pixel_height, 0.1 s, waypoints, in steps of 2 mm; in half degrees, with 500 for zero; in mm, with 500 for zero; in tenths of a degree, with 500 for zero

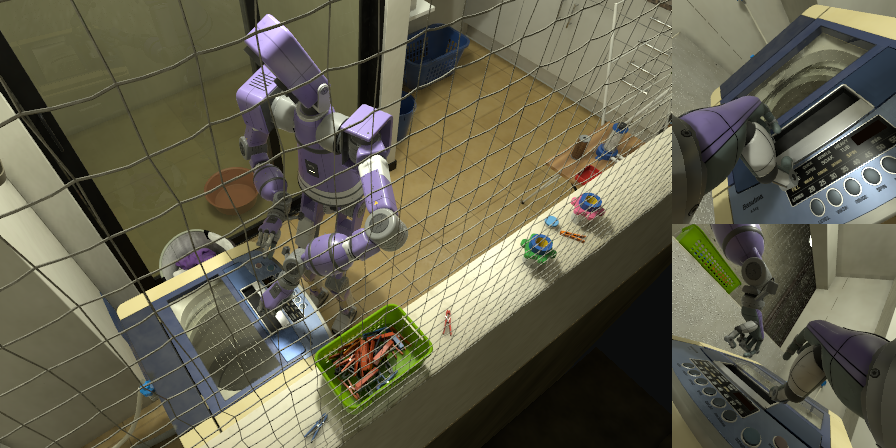R -262 1339 916, -19 53 -83, -12 -85 -52, 32, tips 15 14 124, 15 79 125, 6 43 74, -10 40 66. L -219 1366 734, 8 100 6, 84 -10 54, 27, tips 16 -18 107, 16 -76 108, 6 -44 74, -10 -40 66. Base. Camera 2300, -2 79 62, 100 2 0

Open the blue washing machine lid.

R264262475500500500501t500499500i501500500m500500501r500500500 L278312444504494492501t500500500i499499500m500500500r500500500 B500500500
